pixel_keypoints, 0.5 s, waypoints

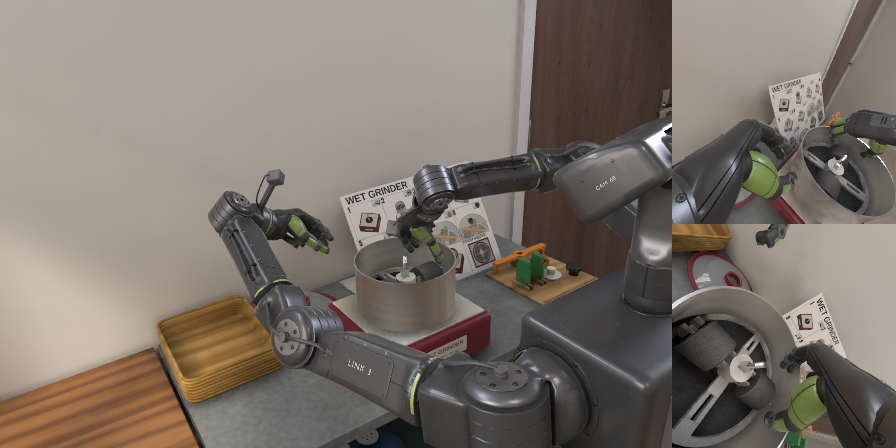R 190 58 1163, 41 74 53, -53 -28 80, 68, tips 15 5 124, 23 87 125, 6 88 126, -10 42 63, -21 39 58. L -24 40 1123, 79 57 21, -4 40 -92, 26, tips 15 -26 124, 24 -67 125, 6 -68 125, -10 -40 66, -21 -39 59. Base. Camera 748, -8 -91 -40

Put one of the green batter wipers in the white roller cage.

R568473498600545501575528496t500508500i500494500m500494500r500499502l500500502 L441477500487535500488520500i500500500m500500500r500500500l500499499 B500500500
